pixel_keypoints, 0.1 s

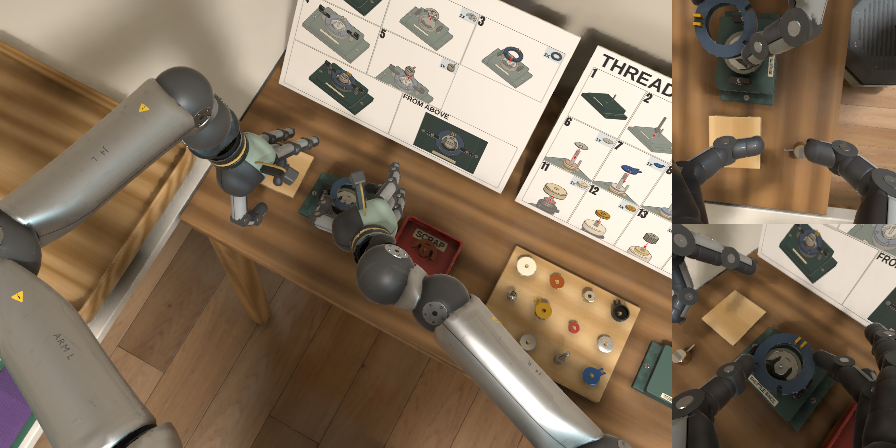R 21 -42 1261, -18 -46 87, 96 -29 5, 51, tips 0 -35 145, 23 78 145, 0 34 146, -23 78 145. L -97 -42 1257, 32 39 86, -47 86 -21, 32, tips 0 26 129, 23 -102 129, 0 -24 131, -23 -102 129. Camera 1271, -1 -32 -95

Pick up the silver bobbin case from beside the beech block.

R525517521490470519526455519t500511498i500500500m500483497r500501500 L377418502423480499428436499t500500500i500501501m500500500r500500500
